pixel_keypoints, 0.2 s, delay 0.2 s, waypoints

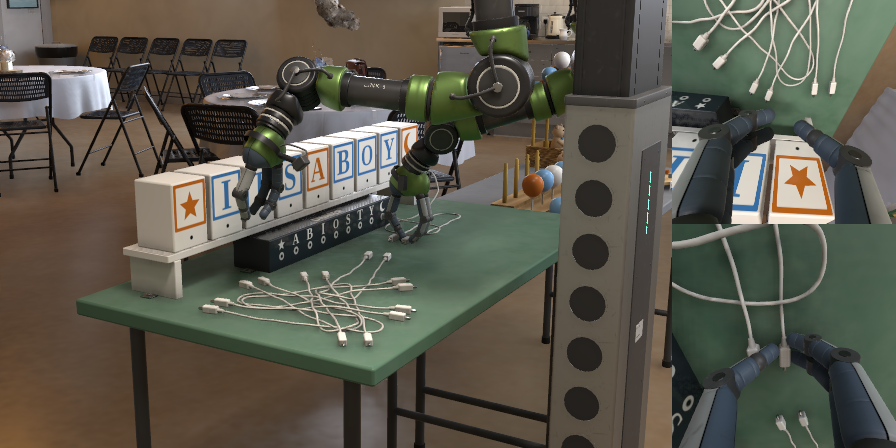R 158 23 2060, -1 99 15, 88 8 -47, 9, tips 0 -14 145, 12 11 146, -12 14 147. L -145 -24 1655, -21 91 36, -53 20 -82, 21, tips 0 20 145, 12 -18 146, -12 -18 146. Base. Camera 1328, -1 -97 -24

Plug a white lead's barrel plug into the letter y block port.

R573435500568515499576517501t500507498i500496498m500493498 L429382501409481499425474502t500500500i500500500m500500500 B500500500
